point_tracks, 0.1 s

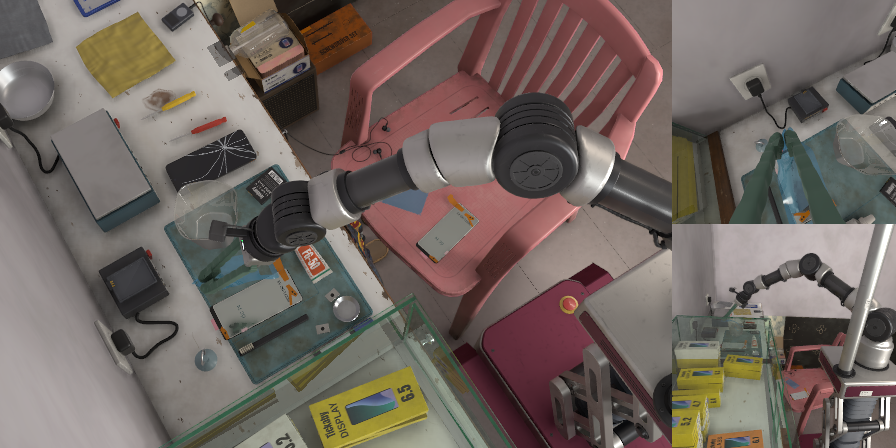R -204 92 1408, -58 41 70, -23 -91 34, 1. Camera 2442, -2 -35 -94
0: (246.7, 251.2, 1.324)
1: (210.0, 286.0, 1.405)
2: (207.6, 273.7, 1.412)

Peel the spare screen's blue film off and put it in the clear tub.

0: (246.6, 250.8, 1.325)
1: (209.9, 285.2, 1.406)
2: (207.6, 273.7, 1.413)
